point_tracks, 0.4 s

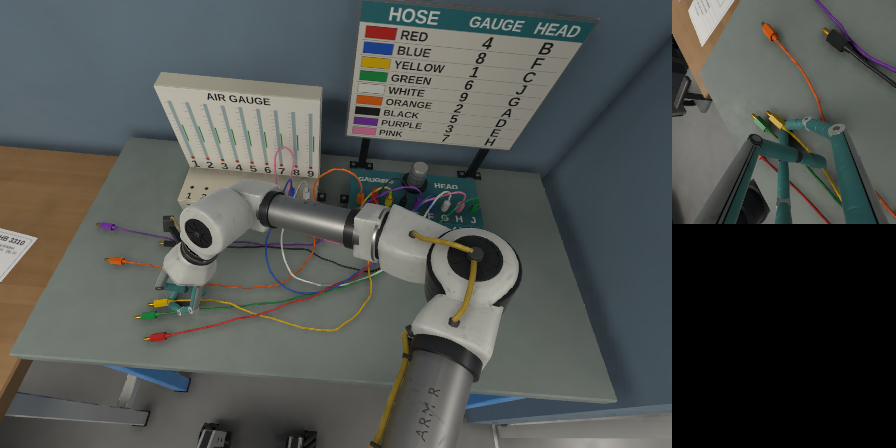R -337 155 683, -55 54 64, 81 14 58, 35, tips 0 53 154, 8 4 199, -8 4 199. Base. Camera 692, 6 -53 -84
0: (184.5, 272.6, 0.606)
1: (153.9, 299.1, 0.667)
2: (183.4, 299.3, 0.698)
3: (0.000, 0.053, 0.154)
4: (0.008, 0.004, 0.199)
5: (-0.008, 0.004, 0.199)
base: (0.000, 0.000, 0.000)

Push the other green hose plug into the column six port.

0: (184.3, 272.9, 0.607)
1: (154.5, 299.5, 0.668)
2: (182.4, 299.6, 0.698)
3: (0.000, 0.054, 0.154)
4: (-0.007, -0.001, 0.194)
5: (0.006, 0.000, 0.194)
